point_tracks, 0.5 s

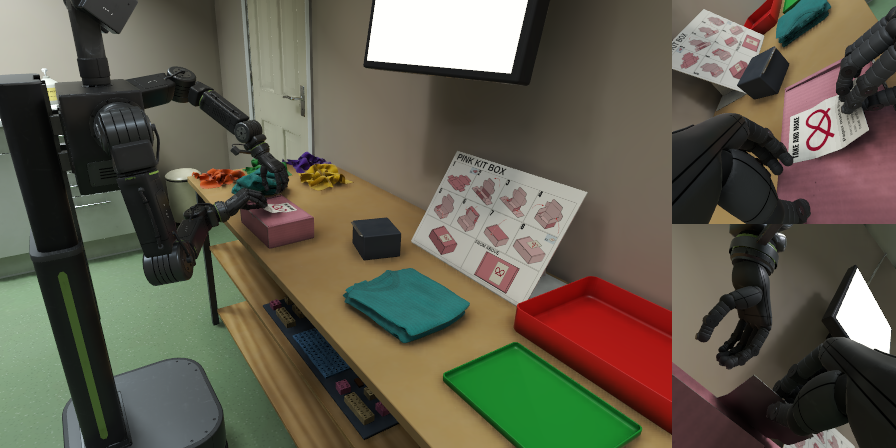R -227 -62 1459, 82 23 53, 37 -91 -19, 0, tips 13 35 104, 19 43 105, 3 44 105, -11 43 101, -24 40 92. L -206 -114 1541, 0 92 39, -85 -20 48, 33, tips 12 -17 104, 18 -62 105, 3 -62 105, -11 -63 102, -23 -64 92. Base. Camera 1379, 0 -92 -40
0: (224.8, 192.6, 1.396)
1: (260.3, 205.8, 1.461)
2: (262.5, 199.9, 1.457)
3: (0.013, 0.035, 0.104)
4: (0.019, 0.043, 0.105)
5: (0.003, 0.044, 0.105)
6: (-0.011, 0.043, 0.101)
7: (-0.024, 0.040, 0.092)
10: (269.7, 152.0, 1.494)
11: (265.4, 186.7, 1.553)
12: (278.2, 189.4, 1.528)
13: (0.012, -0.017, 0.104)
14: (0.018, -0.062, 0.105)
15: (0.003, -0.062, 0.105)
16: (-0.011, -0.063, 0.102)
17: (-0.023, -0.064, 0.092)
base: (0.000, 0.000, 0.000)

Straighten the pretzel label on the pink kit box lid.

0: (224.8, 192.6, 1.395)
1: (260.1, 205.7, 1.461)
2: (262.4, 199.8, 1.457)
3: (0.014, 0.043, 0.101)
4: (0.017, 0.035, 0.102)
5: (0.004, 0.041, 0.103)
6: (-0.011, 0.044, 0.102)
10: (277.6, 159.2, 1.451)
11: (273.0, 194.5, 1.511)
12: (286.2, 197.4, 1.486)
13: (0.013, -0.016, 0.104)
16: (-0.011, -0.062, 0.102)
